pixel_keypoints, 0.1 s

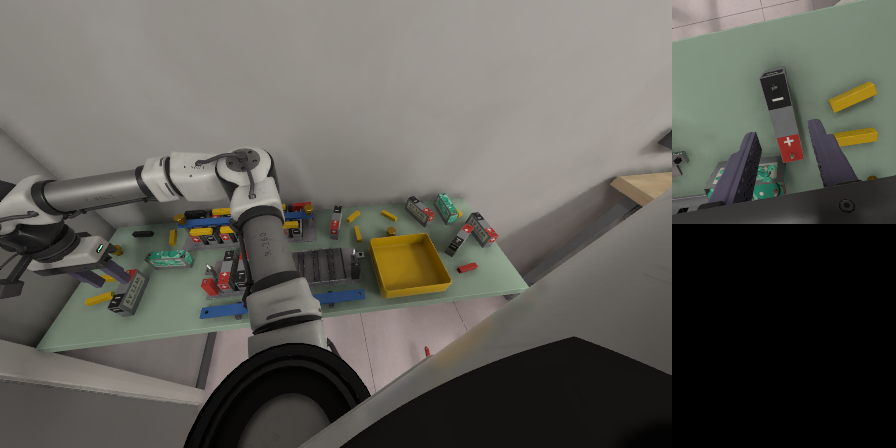R -499 123 497, 1 66 75, -99 13 -10, 44. Base. Head -28 48. Camera 544, 0 -66 -75

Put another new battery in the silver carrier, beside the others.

R228537507 B500500500
